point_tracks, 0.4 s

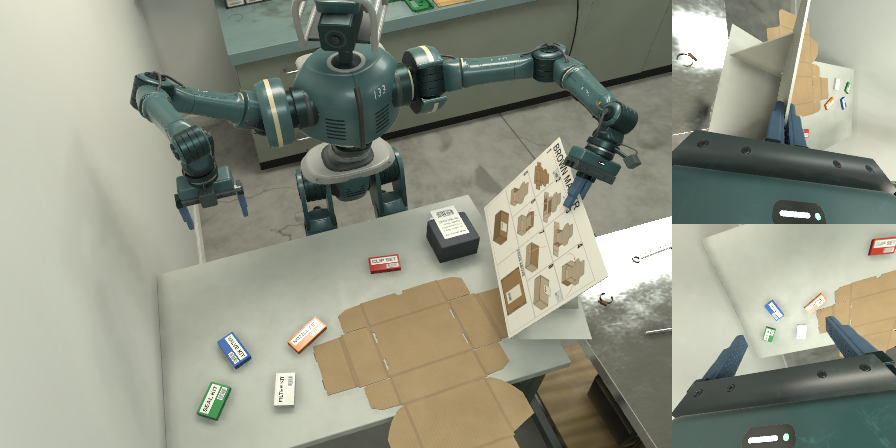R -262 -16 1167, 8 65 76, 96 -24 11, 110. L 540 -47 1213, -38 89 25, -90 -30 -31, 3. Base. Camera 1284, -8 -65 -76
0: (202.1, 176.8, 1.076)
1: (187.3, 222.6, 1.159)
2: (245.5, 208.6, 1.174)
10: (596.6, 154.4, 1.183)
11: (566.3, 200.9, 1.210)
12: (573.9, 204.1, 1.217)
base: (0.000, 0.000, 0.000)

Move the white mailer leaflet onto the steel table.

0: (202.1, 176.8, 1.075)
1: (187.3, 222.6, 1.159)
2: (245.5, 208.6, 1.173)
10: (636.6, 153.2, 1.184)
11: (613.8, 203.3, 1.202)
12: (619.7, 205.0, 1.210)
